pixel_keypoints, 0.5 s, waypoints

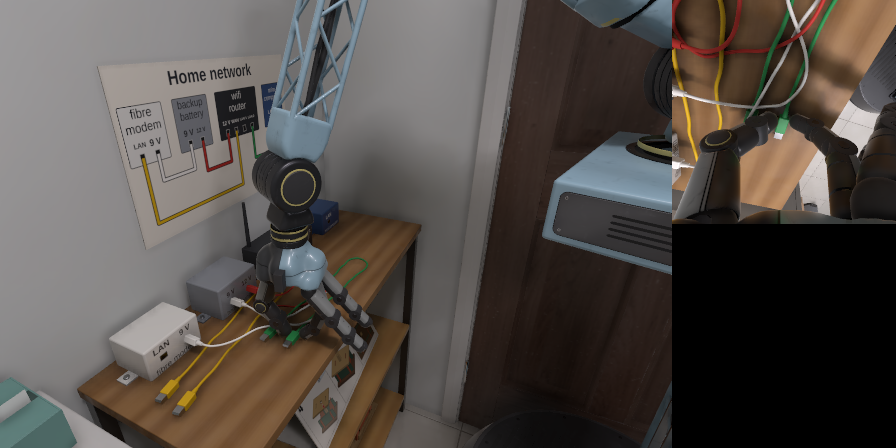R -73 184 691, 0 90 43, 98 8 -18, 14, tips 0 -20 176, 30 122 159, 0 17 178, -30 121 160. Camera 483, -2 -90 -43

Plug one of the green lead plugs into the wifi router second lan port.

R455567500453650498464653502t500508497i500494505m500488495r500494505
